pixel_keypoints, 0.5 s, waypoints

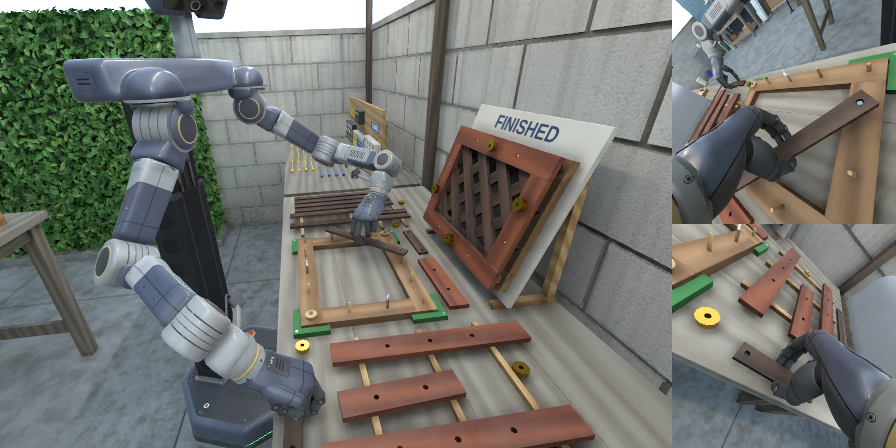R -71 315 556, 4 90 43, 100 -7 6, 26, tips 15 25 124, 23 65 125, 6 65 125, -10 42 56, -22 42 51. L 84 44 990, 4 91 42, 61 -36 70, 26, tips 15 -25 124, 24 -66 125, 6 -66 125, -10 -42 56, -22 -42 51. Base. Camera 536, -4 -90 -43

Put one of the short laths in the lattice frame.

R451697502449773503467771501t501513497i499495499m500495498r500500500l500500500 L526474509529526503523531514t502489498i499506498m500506498r500499500l501501501 B500500500
